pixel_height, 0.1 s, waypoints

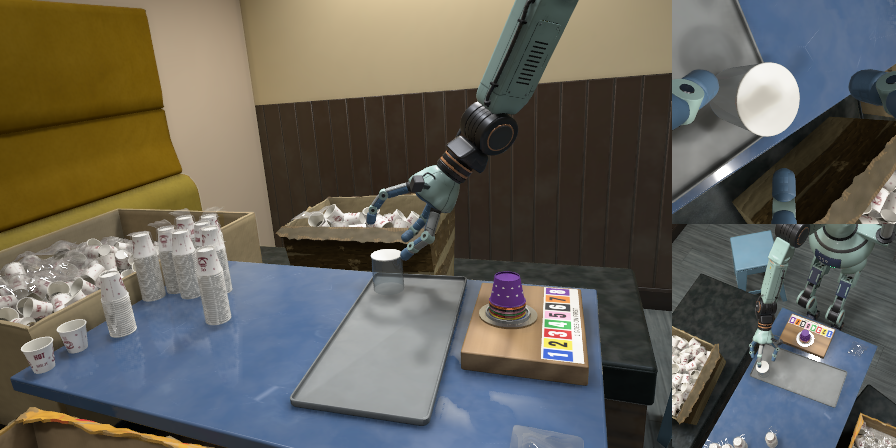R 81 308 898, -67 74 10, -24 -34 91, 90, tips 0 -53 146, 46 26 146, -46 27 146. Camera 419, -3 29 96, 99 10 0

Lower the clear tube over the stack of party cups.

R383244094500501501478t500510500i492496500m509495500
